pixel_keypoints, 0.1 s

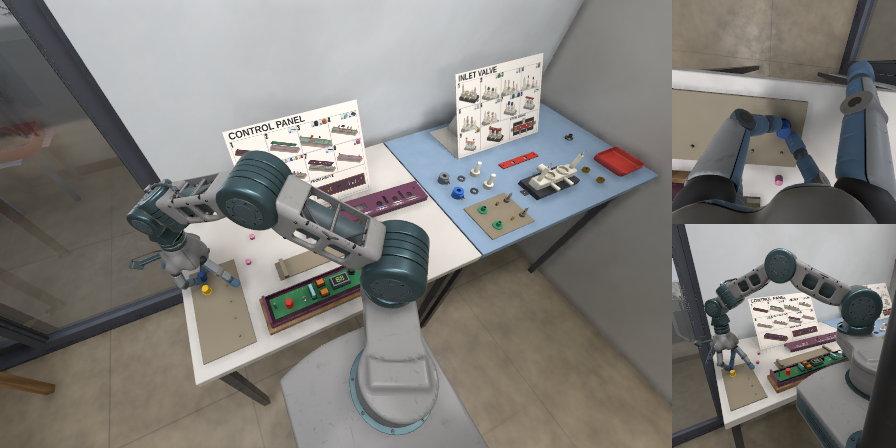R -375 138 809, 0 61 79, 26 -77 59, 14, tips 0 -17 157, 108 0 151, 0 16 157, -108 0 150. Base. Head -23 52. Camera 761, 0 -61 -79

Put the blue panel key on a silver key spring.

R351532480367572488371564478t500507497i498500501m500488495r503500502 B500500500 E501500
